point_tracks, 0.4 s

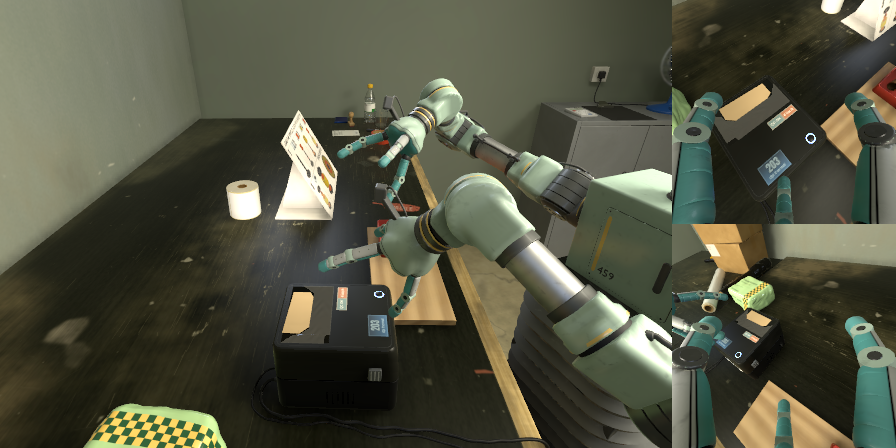R 75 -110 856, -68 70 -22, -21 11 97, 142, tips 0 -83 146, 71 41 147, -71 41 147. L 54 74 680, -51 39 76, 32 -74 60, 142, tips 0 82 147, 71 -41 147, -72 -42 146. Base. Camera 1456, -1 -88 -48
0: (406.6, 133.9, 0.882)
1: (382.6, 161.1, 0.777)
2: (360.1, 179.1, 0.934)
3: (0.000, -0.083, 0.146)
4: (0.071, 0.041, 0.147)
5: (-0.071, 0.041, 0.147)
10: (414.6, 241.6, 0.588)
11: (379.6, 231.1, 0.728)
12: (353.0, 309.0, 0.631)
13: (0.000, 0.082, 0.147)
14: (0.071, -0.041, 0.147)
15: (-0.072, -0.042, 0.146)
base: (0.000, 0.000, 0.000)

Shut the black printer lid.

0: (407.0, 133.7, 0.882)
1: (383.0, 160.8, 0.776)
2: (360.4, 178.9, 0.934)
3: (0.000, -0.082, 0.147)
5: (-0.071, 0.040, 0.147)
10: (484.0, 262.0, 0.517)
11: (428.0, 237.2, 0.653)
12: (401.8, 327.7, 0.564)
15: (-0.071, -0.041, 0.146)
